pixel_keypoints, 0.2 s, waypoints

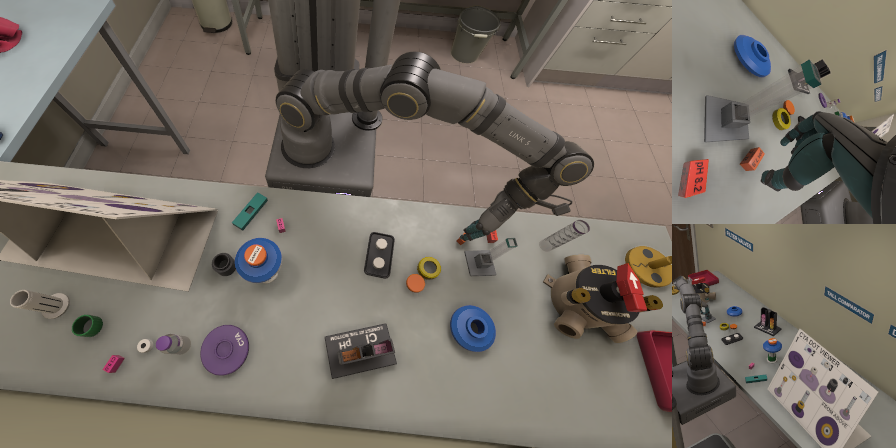R 311 12 685, -17 26 95, -75 59 -30, 27, tips 12 12 105, 12 67 106, 5 37 62. Base. Camera 680, 3 -42 -91

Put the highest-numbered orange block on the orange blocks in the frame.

R666493534637504529623525527t500500500i500500500m500500500 B500500500
